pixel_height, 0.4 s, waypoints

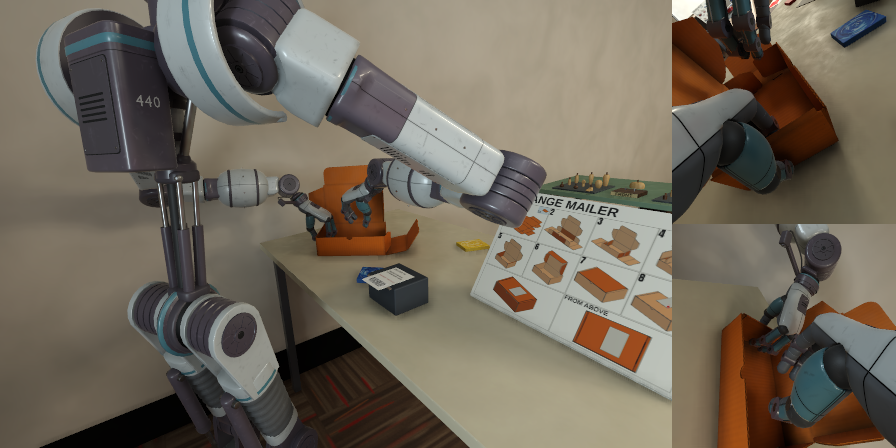R 50 352 1173, 9 92 39, -76 -19 62, 37, tips 22 29 153, 30 87 155, 6 87 154. L -95 452 1261, 0 100 2, -99 -1 16, 3, tips 22 -48 151, 29 -72 154, 6 -72 153. Base. Camera 481, -3 29 96, 100 9 0

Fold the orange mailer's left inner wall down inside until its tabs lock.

R343223126499530517518t500491500i500509500m500509500 L321241027500500500497t503480492i500519492m501512494 B500500500
